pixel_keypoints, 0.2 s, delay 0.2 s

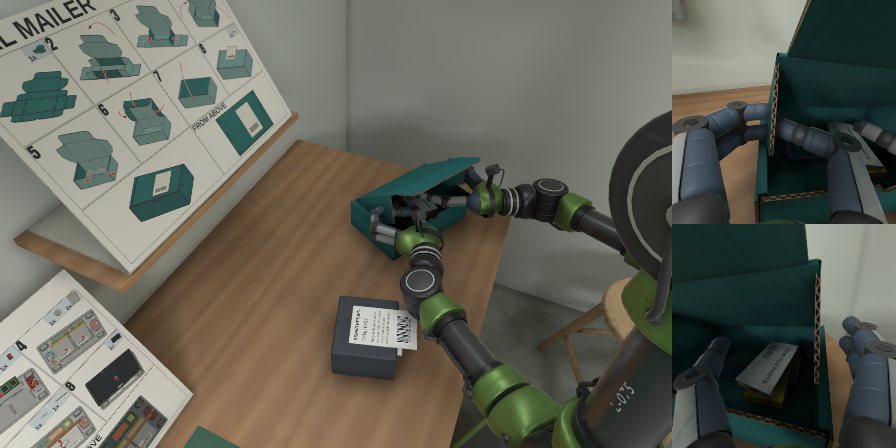R 238 -101 1021, -78 -39 48, 62 -54 57, 125, tips 0 -72 145, 12 71 147, -12 70 147. L 109 -34 945, -48 -59 65, 88 -35 32, 0, tips 0 -5 124, 12 -20 131, -12 -21 129. Camera 740, -1 -71 -70

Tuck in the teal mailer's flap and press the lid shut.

R667473476599469474630420480t500500500i500500500m500501500 L583529501553475502545480502t500492493i500505497m500512495
